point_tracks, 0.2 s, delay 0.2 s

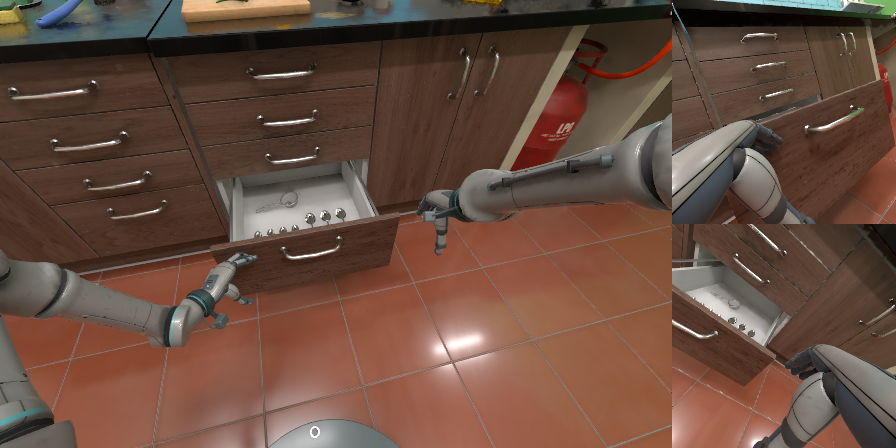R 211 12 650, 0 67 74, -11 -73 67, 93, tips 15 -10 122, 21 103 119, 4 105 123, -13 105 119, -28 101 98. L -225 145 764, 46 23 86, -1 97 -25, 93, tips 15 10 122, 21 -103 119, 4 -105 123, -11 -101 121, -28 -100 99. Camera 811, 0 -68 -74
0: (443.4, 187.3, 0.561)
1: (437.5, 248.0, 0.612)
2: (420.8, 210.5, 0.688)
3: (0.015, -0.010, 0.122)
4: (0.021, 0.103, 0.119)
5: (0.004, 0.105, 0.123)
6: (-0.013, 0.105, 0.119)
7: (-0.028, 0.101, 0.098)
10: (212.7, 274.4, 0.661)
11: (248.3, 299.9, 0.750)
12: (251.7, 256.5, 0.778)
13: (0.015, 0.010, 0.122)
14: (0.021, -0.103, 0.119)
15: (0.004, -0.105, 0.123)
16: (-0.011, -0.101, 0.121)
17: (-0.028, -0.100, 0.099)

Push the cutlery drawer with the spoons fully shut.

0: (443.3, 187.3, 0.561)
1: (437.4, 248.0, 0.612)
2: (420.7, 210.5, 0.688)
10: (219.5, 241.4, 0.722)
11: (250.6, 267.9, 0.814)
12: (250.8, 229.2, 0.845)
16: (-0.014, -0.110, 0.118)
17: (-0.029, -0.102, 0.098)
